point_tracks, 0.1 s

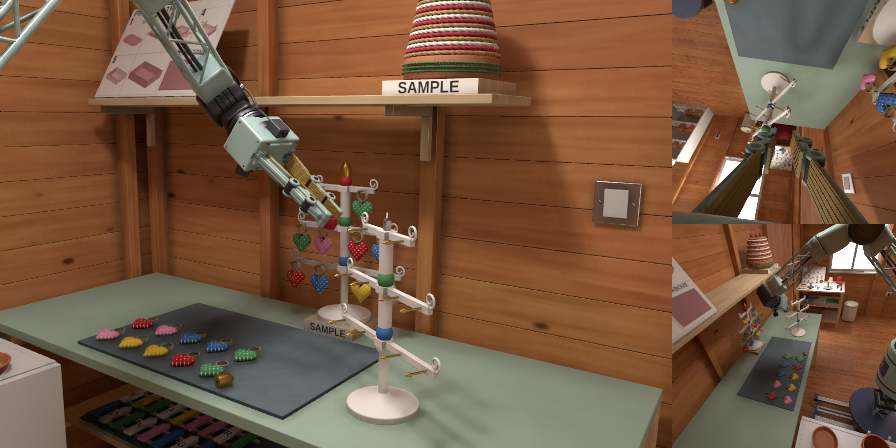R -22 -24 1182, 64 69 -33, 57 -14 81, 27. Base. Camera 510, 1 -98 -17
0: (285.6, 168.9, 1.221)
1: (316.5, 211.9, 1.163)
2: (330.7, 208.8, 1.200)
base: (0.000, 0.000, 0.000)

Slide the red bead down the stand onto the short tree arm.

0: (292.3, 152.6, 1.196)
1: (328.4, 191.3, 1.137)
2: (339.2, 189.5, 1.165)
